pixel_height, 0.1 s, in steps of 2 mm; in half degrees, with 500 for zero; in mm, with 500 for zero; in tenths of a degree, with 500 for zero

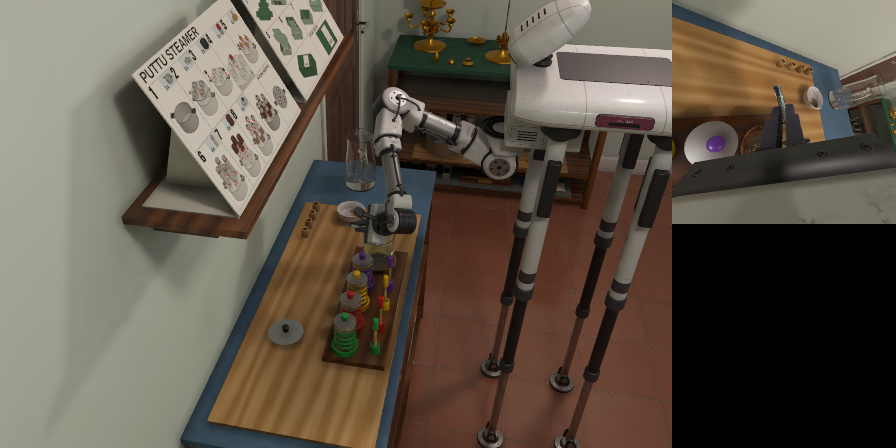R 46 1135 1490, -48 57 67, 13 -71 70, 7. Base. Camera 2113, -1 60 80, 100 2 0

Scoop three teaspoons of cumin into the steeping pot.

R360226489508500508493 B500500500
